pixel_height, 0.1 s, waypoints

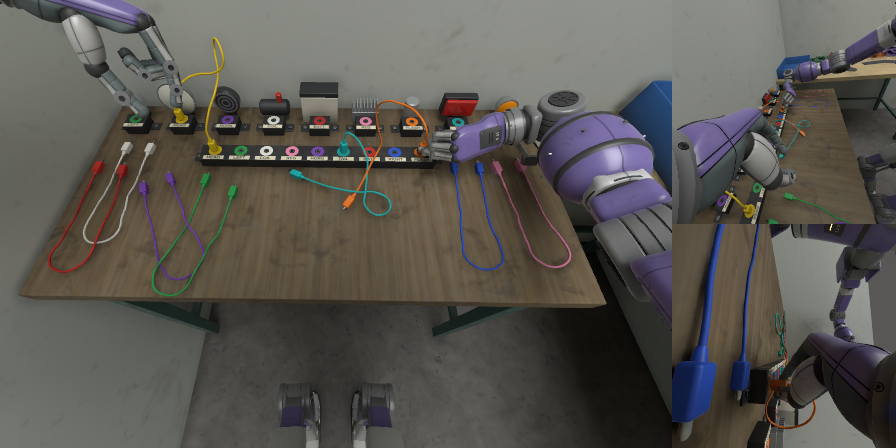R 192 439 419, -66 54 52, -70 -20 -68, 0, tips 12 38 123, 16 59 126, 7 45 62, -10 43 56. L -228 238 304, 18 92 -36, -90 0 -45, 14, tips 15 -26 124, 15 -68 126, 6 -43 74, -10 -40 66. Base. Head 0 62. Camera 483, 0 88 47, 100 0 0

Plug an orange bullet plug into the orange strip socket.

R425148036498500499501t507530485i507465481m500500500r500499500 L157100245500500500499t500498500i500500500m500500500r500500500 B500500500
